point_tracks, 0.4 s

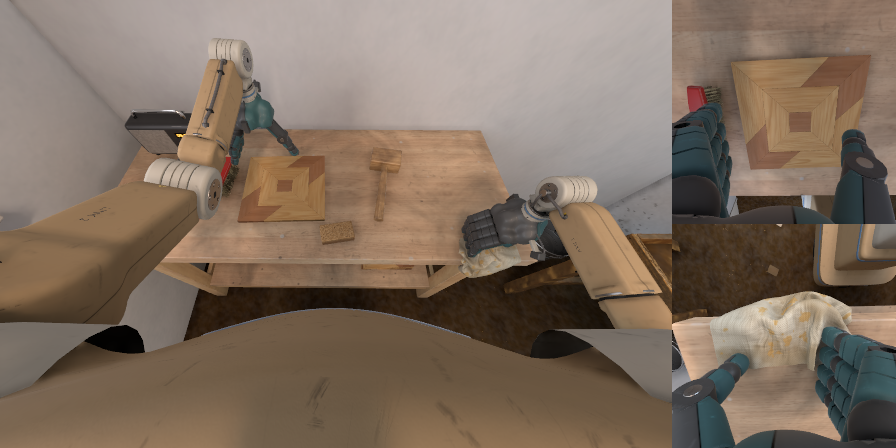R 496 55 725, -1 47 88, -100 -4 1, 98, tips 0 -63 180, 43 61 183, 14 61 183, -14 61 183, -43 61 183. L -236 -248 742, 0 48 88, 100 1 0, 156, tips 0 97 180, 43 -93 183, 14 -93 183, -14 -93 183, -43 -93 183. Camera 1571, 0 -48 -88
0: (515.2, 222.5, 0.619)
1: (506.8, 240.7, 0.724)
2: (470.1, 239.1, 0.726)
3: (0.000, -0.063, 0.180)
4: (0.043, 0.061, 0.183)
5: (0.014, 0.061, 0.183)
6: (-0.014, 0.061, 0.183)
7: (-0.043, 0.061, 0.183)
10: (251.9, 115.6, 0.636)
11: (290.2, 148.4, 0.741)
12: (237.0, 148.0, 0.742)
13: (0.000, 0.097, 0.180)
14: (0.043, -0.093, 0.183)
15: (0.014, -0.093, 0.183)
16: (-0.014, -0.093, 0.183)
17: (-0.043, -0.093, 0.183)

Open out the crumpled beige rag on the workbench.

0: (512.5, 217.6, 0.629)
1: (504.4, 236.2, 0.734)
2: (468.8, 234.6, 0.736)
4: (0.043, 0.059, 0.183)
5: (0.014, 0.059, 0.184)
6: (-0.014, 0.059, 0.184)
7: (-0.043, 0.059, 0.184)
10: (251.9, 115.6, 0.636)
11: (290.3, 148.4, 0.741)
12: (237.0, 148.0, 0.741)
